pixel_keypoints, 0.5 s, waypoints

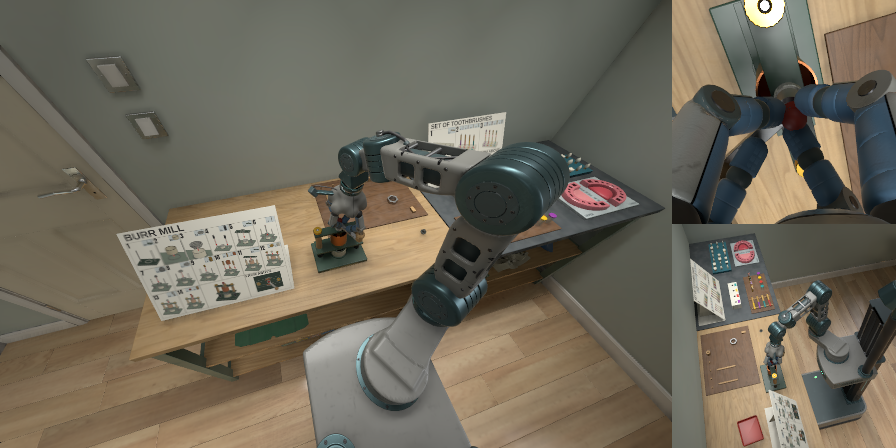R 18 -6 714, -12 55 83, 70 -55 47, 4, tips 0 -11 156, 24 0 156, 0 12 156, -31 0 152. Base. Head -15 50. Camera 1561, 0 -64 -76

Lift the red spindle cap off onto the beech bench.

R510457500503496502506493496t500525483i457500470m500460465r489500503 B500500500
